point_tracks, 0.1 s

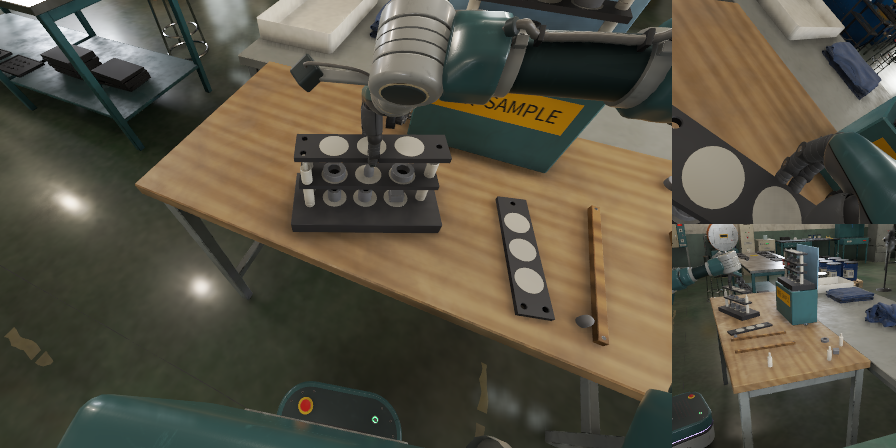R 60 -135 485, 2 55 83, 3 -83 55, 54, tips 15 12 124, 23 81 125, 6 81 125, -10 43 56, -22 42 50. Base. Camera 504, 0 -55 -84
0: (378.4, 73.1, 0.385)
1: (371.7, 158.7, 0.465)
2: (369.8, 128.8, 0.505)
3: (0.015, 0.012, 0.124)
4: (0.023, 0.081, 0.125)
5: (0.006, 0.081, 0.125)
6: (-0.010, 0.043, 0.056)
7: (-0.022, 0.042, 0.050)
base: (0.000, 0.000, 0.000)

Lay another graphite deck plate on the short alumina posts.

0: (378.3, 81.3, 0.394)
1: (371.4, 160.3, 0.479)
2: (370.0, 136.5, 0.511)
3: (0.017, 0.045, 0.116)
4: (0.022, 0.063, 0.122)
5: (0.006, 0.066, 0.122)
7: (-0.021, 0.041, 0.051)
